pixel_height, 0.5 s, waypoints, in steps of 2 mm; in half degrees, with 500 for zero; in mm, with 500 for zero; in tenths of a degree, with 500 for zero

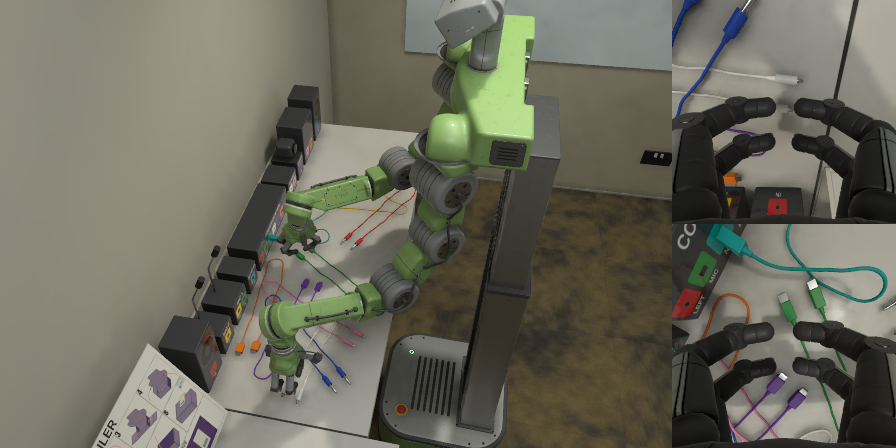R -168 1316 1262, -9 95 29, 93 -2 36, 15, tips 18 -15 131, 18 15 130, -18 15 131, -18 -15 131. L -170 1325 803, 0 100 0, -23 0 -97, 14, tips 18 15 131, 18 -15 130, -18 -15 131, -18 15 131. Base. Camera 2249, -3 70 72, 100 4 0

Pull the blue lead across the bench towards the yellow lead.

R276274449502449503501t500500500i500500500m500500500r500499500 L289379462500500500501t500500500i500499500m500500500r500501500 B500500500
